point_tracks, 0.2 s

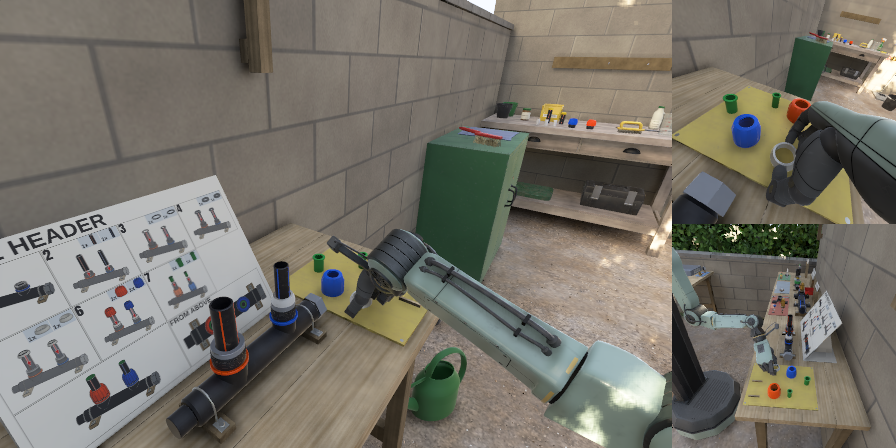R 52 163 727, -37 73 58, 51 -36 78, 24, tips 23 25 129, 23 86 130, 8 52 83, -13 48 74. Base. Camera 475, 2 -90 -43
0: (385.4, 262.5, 0.658)
1: (354.8, 306.2, 0.709)
2: (364.3, 294.8, 0.744)
3: (0.023, 0.025, 0.129)
4: (0.023, 0.086, 0.130)
5: (0.008, 0.052, 0.083)
6: (-0.013, 0.048, 0.074)
base: (0.000, 0.000, 0.000)

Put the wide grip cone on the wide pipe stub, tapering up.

0: (384.1, 249.2, 0.641)
1: (354.6, 293.4, 0.698)
2: (360.7, 285.9, 0.721)
3: (0.023, 0.028, 0.128)
4: (0.023, 0.082, 0.129)
5: (0.008, 0.053, 0.080)
6: (-0.013, 0.049, 0.072)
